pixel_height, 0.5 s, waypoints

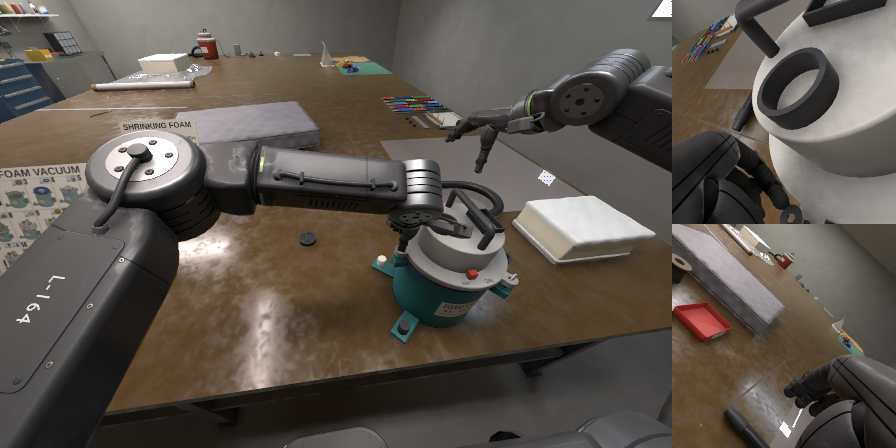R 272 215 452, -9 97 24, -33 -26 91, 81, tips 13 -10 103, 18 89 104, 3 90 105, -11 90 102, -24 88 86. L 141 355 319, -6 100 -6, -37 -8 -93, 6, tips 15 -25 91, 15 -50 92, 6 -37 55, -9 -35 49, -18 -34 44. Base. Head -8 43. Camera 568, 0 68 73, 100 0 0

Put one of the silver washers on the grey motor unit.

R463151353t500500500m500500500r500500500 L401246201499500501494t501494498i500505498m500500500r501500501l501500500 B499501500 E501500
